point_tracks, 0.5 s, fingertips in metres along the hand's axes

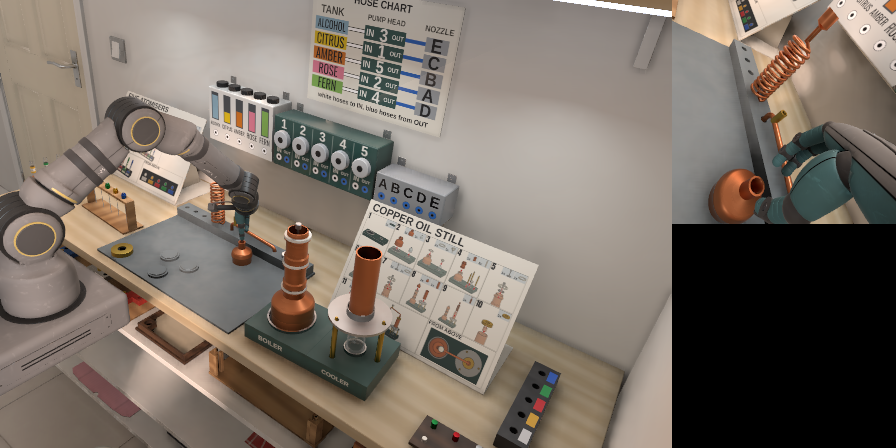R -253 22 1395, -9 87 49, -6 -50 87, 33, tips 13 16 105, 20 62 105, 5 62 105. Base. Camera 1590, 9 -87 -49
0: (242.0, 191.7, 1.335)
1: (241.1, 236.3, 1.372)
2: (243.1, 226.3, 1.418)
3 thumb: (0.013, 0.016, 0.105)
4 index: (0.020, 0.062, 0.105)
5 middle: (0.005, 0.062, 0.105)
base: (0.000, 0.000, 0.000)

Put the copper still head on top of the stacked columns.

0: (241.0, 194.1, 1.343)
1: (240.3, 238.3, 1.379)
2: (242.0, 228.3, 1.425)
3 thumb: (0.013, 0.017, 0.104)
